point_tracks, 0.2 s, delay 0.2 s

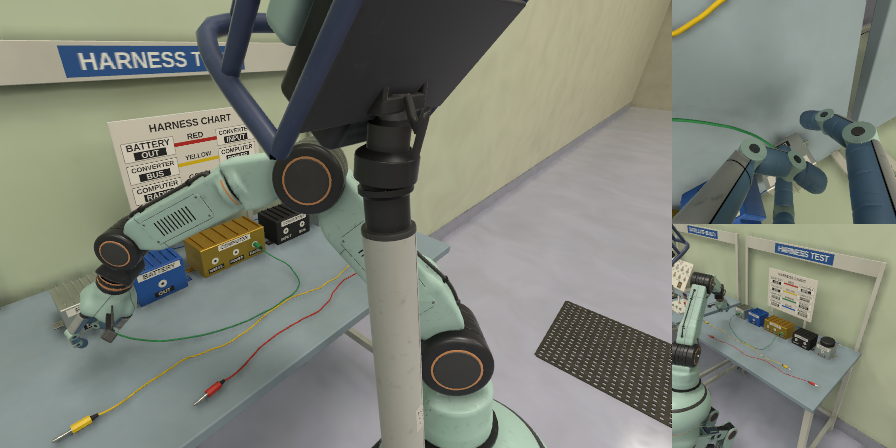R -479 223 711, -49 76 43, -87 -45 -19, 38, tips 0 28 102, 23 13 147, -23 13 147. Base. Camera 638, 2 -89 -46
0: (110.0, 293.4, 0.660)
1: (111.7, 339.3, 0.717)
2: (82.6, 328.2, 0.706)
3: (0.000, 0.028, 0.102)
4: (0.023, 0.013, 0.147)
5: (-0.023, 0.013, 0.147)
base: (0.000, 0.000, 0.000)

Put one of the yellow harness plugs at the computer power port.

0: (110.8, 299.3, 0.647)
1: (110.7, 349.3, 0.696)
2: (76.2, 344.2, 0.671)
5: (-0.024, 0.014, 0.146)
